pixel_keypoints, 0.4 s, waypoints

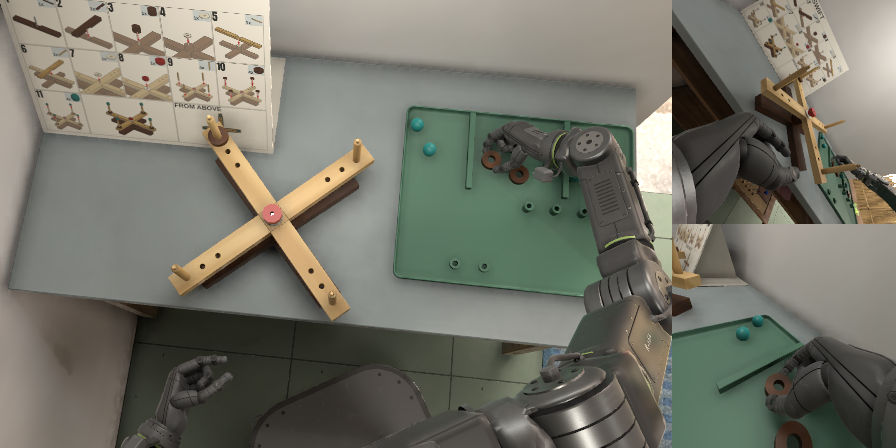R 279 -117 1178, -43 40 81, -41 -89 23, 15, tips 13 19 104, 13 58 105, 5 36 60, -8 34 54, -18 33 48. L -172 220 1000, 91 -40 9, 37 71 -61, 8, tips 12 -25 105, 13 -54 106, 6 -37 62, -8 -33 55, -18 -33 50. Base. Camera 1130, 0 -25 -97

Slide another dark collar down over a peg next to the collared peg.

R687346464645408469639393466t500507499i501493499m500500497r500500497l501500498 L312766500388729499382702501t500500500i499500500m500500500r500500500l500500500 B500500500
